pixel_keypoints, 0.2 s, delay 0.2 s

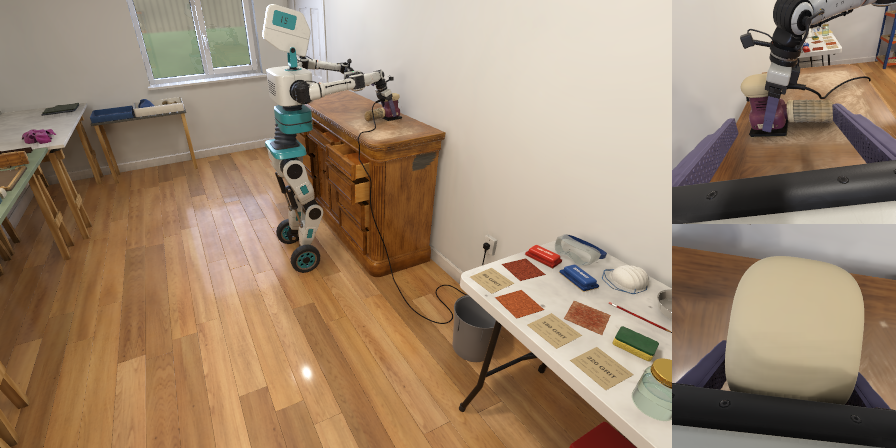R 357 -732 2525, 37 71 60, 39 46 -80, 98. L 192 -933 2587, 51 66 -54, -85 31 -43, 128. Base. Camera 1669, -4 -86 -52

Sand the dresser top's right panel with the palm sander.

R550315492551338489559343495 L518280500518295500536290501 B500500500
